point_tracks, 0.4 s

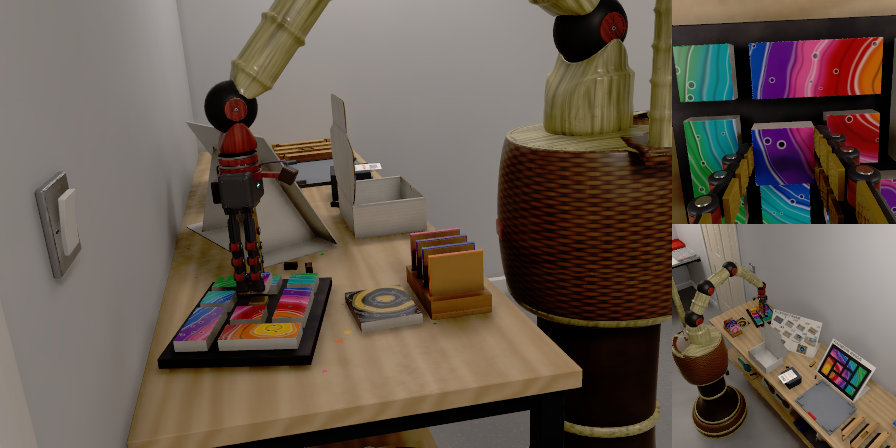R -138 82 1100, 9 95 29, -10 30 -95, 49. Base. Camera 1307, -8 -95 -29
0: (243.5, 203.2, 1.065)
1: (257.2, 264.4, 1.133)
2: (248.2, 279.7, 1.067)
base: (0.000, 0.000, 0.000)

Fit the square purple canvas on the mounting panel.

0: (245.4, 210.6, 1.069)
1: (258.5, 272.1, 1.132)
2: (250.9, 285.6, 1.076)
